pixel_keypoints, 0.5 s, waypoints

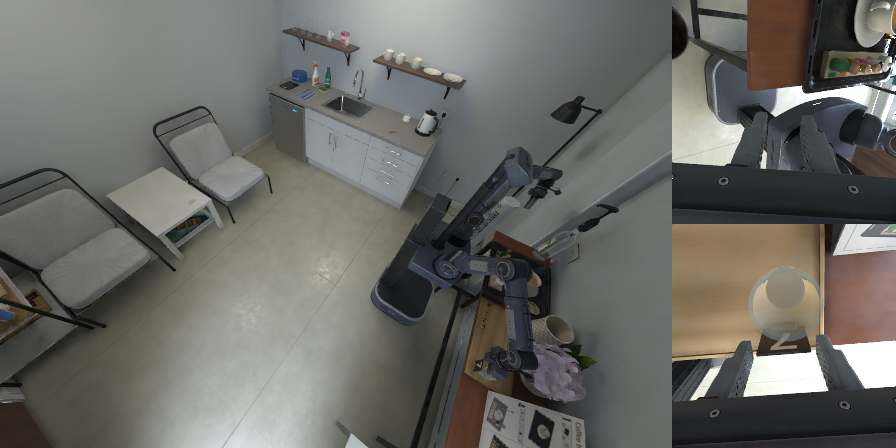R 648 619 983, -9 60 79, -54 64 -55, 58. L 1217 -108 1425, -39 86 34, -39 18 -90, 31. Base. Camera 2167, 9 -60 -79

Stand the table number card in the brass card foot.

R661705514645697512642722513 L702448500 B500500500
